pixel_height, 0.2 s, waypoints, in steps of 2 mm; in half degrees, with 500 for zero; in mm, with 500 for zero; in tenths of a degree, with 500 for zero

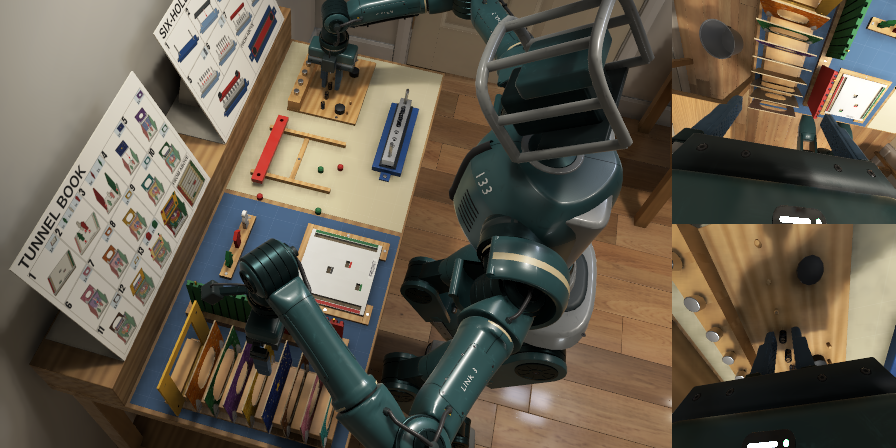R 37 1238 1210, -1 100 -1, 96 1 -27, 22. L -54 984 426, 1 100 0, 26 0 97, 110. Base. Camera 2067, 3 84 54, 100 -4 0

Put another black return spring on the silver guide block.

R330082415500500500478 L275332542 B500500500
